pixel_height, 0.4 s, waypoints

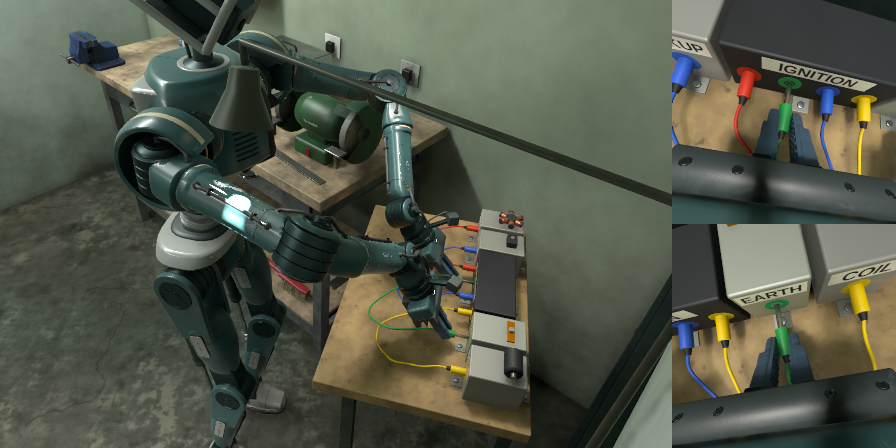R 255 851 711, 53 84 -14, -26 0 -97, 13. L 299 851 875, 64 75 -18, -27 0 -96, 13. Base. Camera 897, 2 62 78, 100 -3 0

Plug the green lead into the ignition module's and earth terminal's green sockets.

R445329046500500500487 L452275045500500500487 B500500500
